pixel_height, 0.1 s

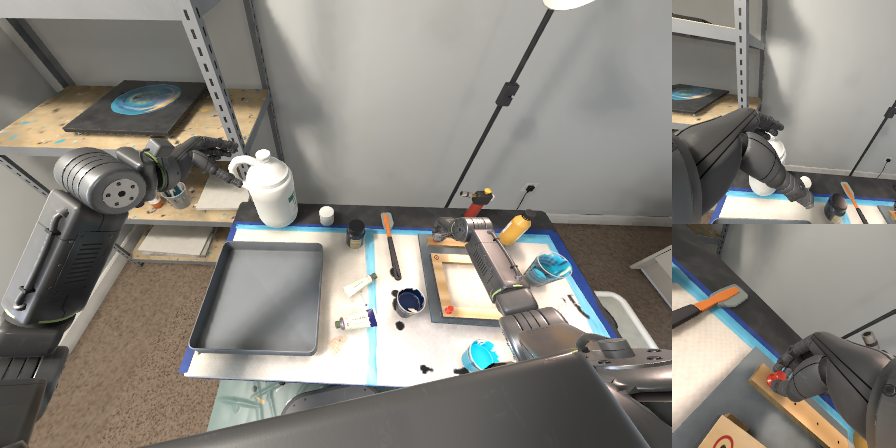R 347 700 481, 0 100 0, 1 0 100, 8, tips 13 30 104, 21 51 106, 5 51 105, -8 34 53, -18 33 49. L -195 314 387, 72 63 30, 29 11 -95, 81, tips 13 10 103, 18 -89 104, 3 -89 105, -11 -90 102, -24 -88 86. Base. Head -10 53. Camera 753, 0 79 61, 100 0 0

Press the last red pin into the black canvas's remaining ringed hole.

R439232079500500500492t501512496i499493497m500494497r500500498l501500499 L234163439 B500500500
